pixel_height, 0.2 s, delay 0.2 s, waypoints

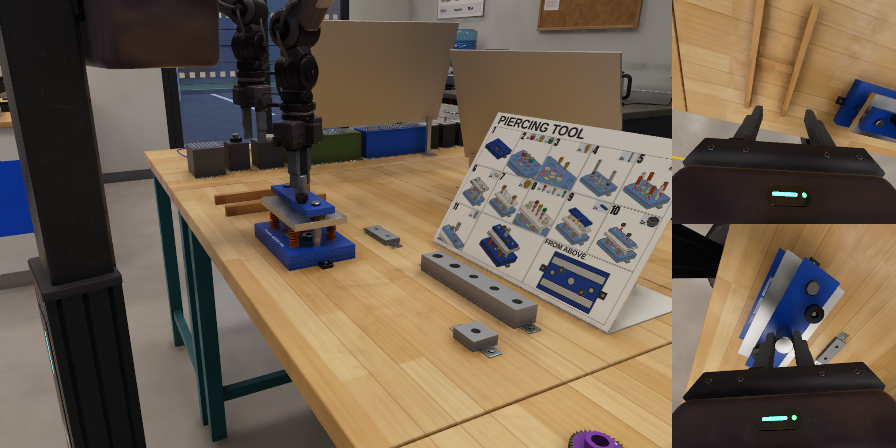R -74 259 1020, 0 100 0, 48 0 88, 25. L -201 213 1285, 1 100 0, 59 0 -81, 60. Base. Camera 403, 0 33 94, 100 1 0

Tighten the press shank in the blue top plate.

R299178145500536500492 L254134190500499500500 B500500500
